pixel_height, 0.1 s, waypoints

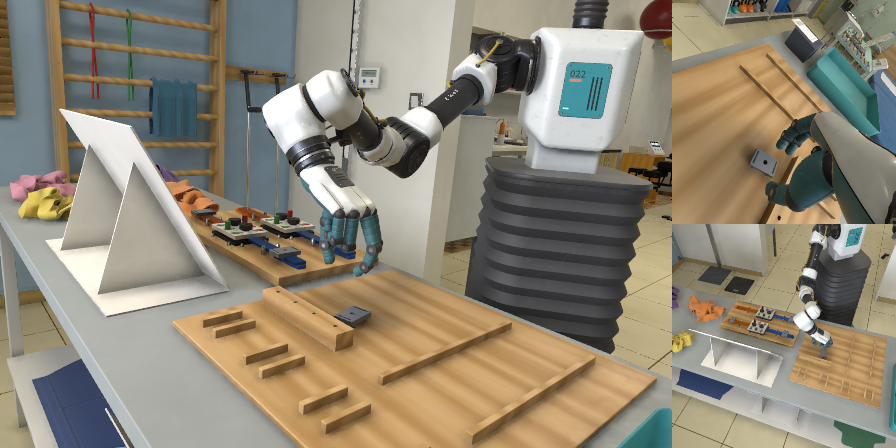R 30 220 676, 0 100 0, 78 0 -63, 43, tips 15 18 124, 24 75 125, 7 76 125, -10 40 66, -21 39 60. Base. Camera 315, 2 24 97, 100 -7 0

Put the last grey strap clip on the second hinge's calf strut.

R345259095500501500501t500500500i500500500m500500500r500500500l500501499 B499502514
